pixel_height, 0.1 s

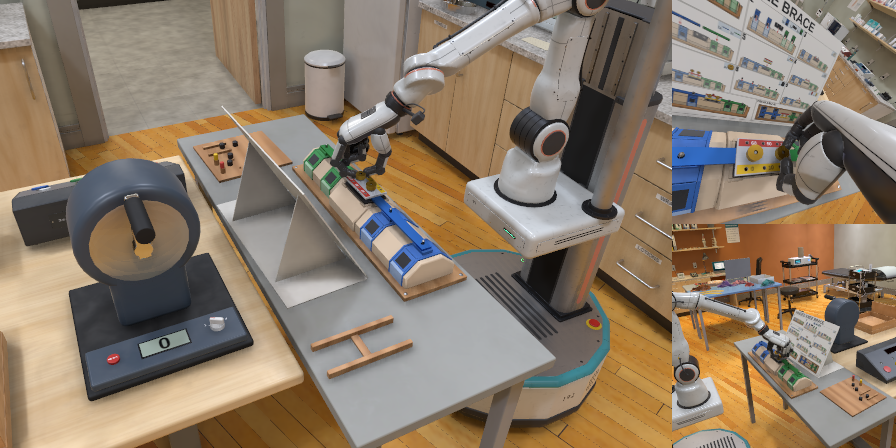R 70 735 1207, 0 100 -3, -100 0 6, 3, tips 17 49 153, 26 83 156, 9 64 89, -15 61 79, -31 60 72. Base. Camera 825, 1 59 81, 100 -2 0

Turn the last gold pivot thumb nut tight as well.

R359178089502519500497t509510496i502488494m500500500r500500500l501499500 B500500500
